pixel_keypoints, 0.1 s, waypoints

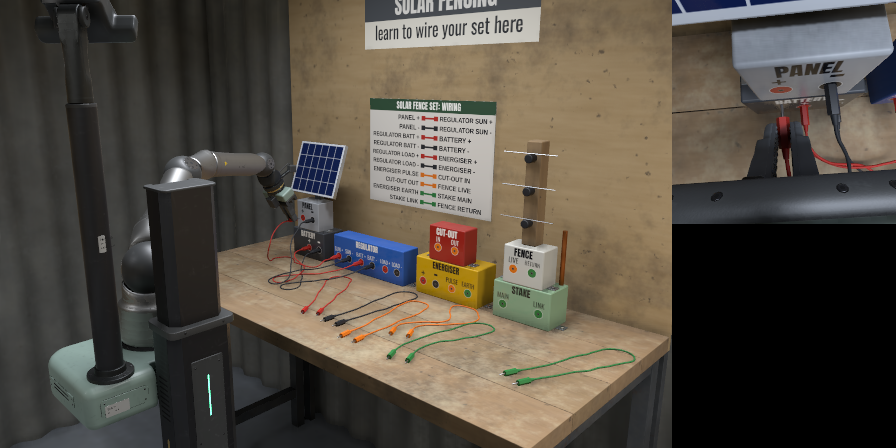R -149 -23 2102, 38 74 55, 68 17 -71, 12. Base. Camera 630, -1 -97 -24

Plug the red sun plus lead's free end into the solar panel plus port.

R443446503456487501460488505 B500500500
